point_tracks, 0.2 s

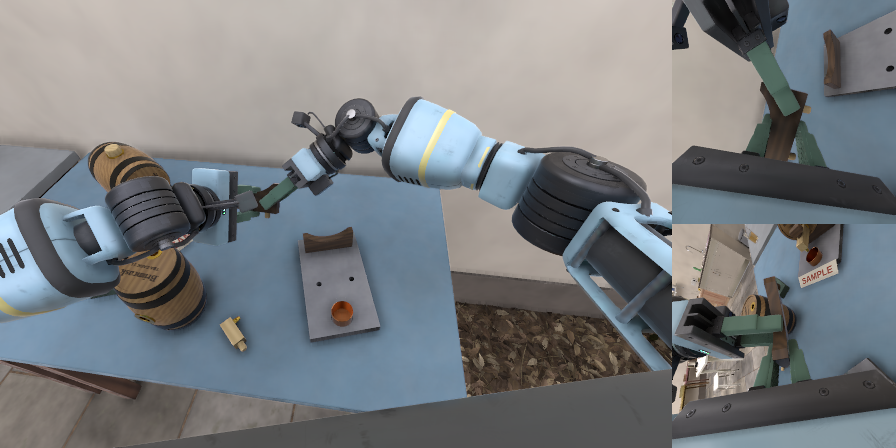R -121 -42 554, -78 57 25, 19 -17 97, 14. L -154 -41 554, 33 -14 93, -8 98 18, 33. Base. Camera 592, 0 -64 -77
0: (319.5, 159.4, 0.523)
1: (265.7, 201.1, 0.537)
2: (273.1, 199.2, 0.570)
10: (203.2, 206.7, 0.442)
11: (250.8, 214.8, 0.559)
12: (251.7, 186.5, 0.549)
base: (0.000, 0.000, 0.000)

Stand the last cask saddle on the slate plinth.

0: (319.5, 159.4, 0.523)
1: (267.3, 200.7, 0.544)
2: (271.6, 199.6, 0.563)
10: (203.3, 206.6, 0.442)
11: (250.7, 218.7, 0.560)
12: (251.9, 182.3, 0.548)
